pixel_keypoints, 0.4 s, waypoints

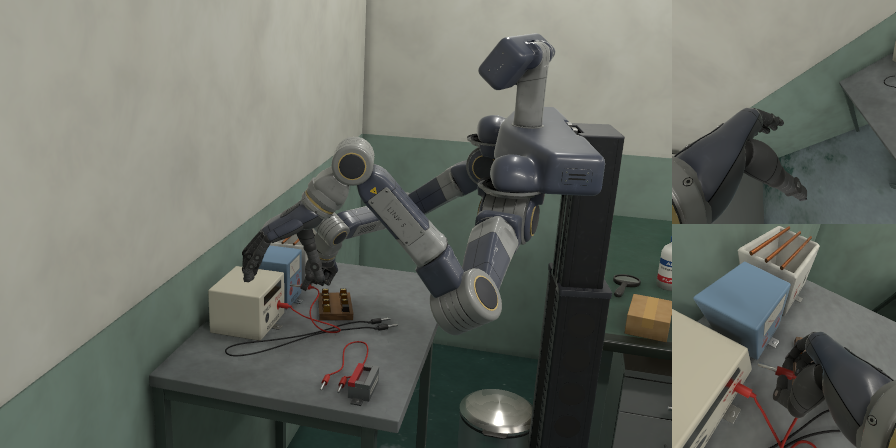R -81 176 1946, -39 90 21, 21 -13 97, 3, tips 18 34 106, 18 58 108, 6 45 62, -10 43 56, -22 42 51. L -87 84 1264, -2 95 33, 99 5 -10, 96, tips 15 12 123, 21 -106 124, 4 -106 125, -13 -107 122, -28 -104 102. Base. Camera 874, 2 -95 -32

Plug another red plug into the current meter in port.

R492537522473596527475594522t500502499i501496498m500500501r500500500l501500500 L449472500482574500416568500 B500500500
